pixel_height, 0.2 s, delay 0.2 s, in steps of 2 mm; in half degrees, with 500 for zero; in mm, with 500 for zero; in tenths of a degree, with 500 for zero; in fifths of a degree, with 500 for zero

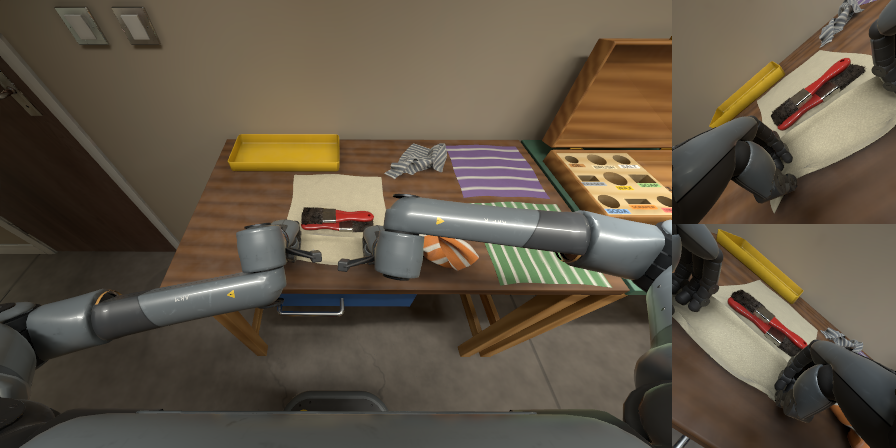R 84 550 326, 0 100 2, 0 -2 100, 0, tips 18 42 121, 24 55 123, 6 58 123, -13 55 121. L -106 549 341, 0 100 2, 0 2 -100, 14, tips 17 -31 124, 25 -62 124, 6 -60 125, -14 -62 121. Base. Head 0 52. Camera 1416, 0 79 62, 100 0 0

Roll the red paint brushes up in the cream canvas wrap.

R369256433t502517493i499489496m500494498r500499500 L293250433500500500486t500492499i500507500m500510499r500508500 B500500500 E501500
